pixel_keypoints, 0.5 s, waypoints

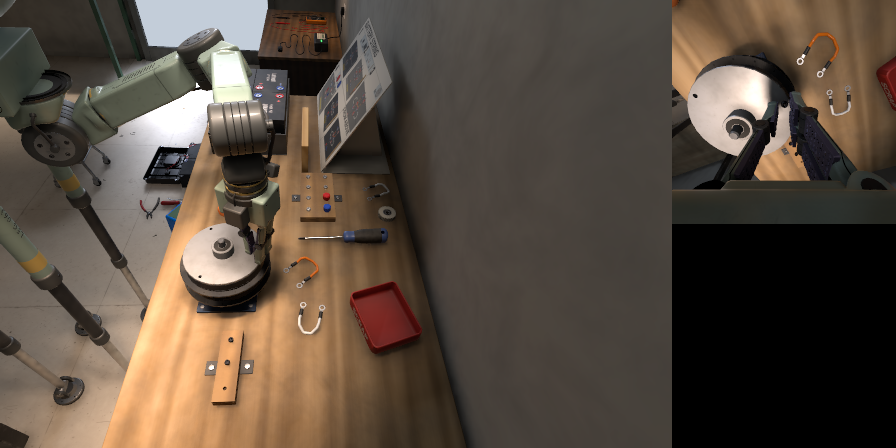R -144 42 658, -6 68 73, 93 31 -21, 14. Camera 636, 7 -68 -73

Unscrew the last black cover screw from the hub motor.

R412456507420518518417540494
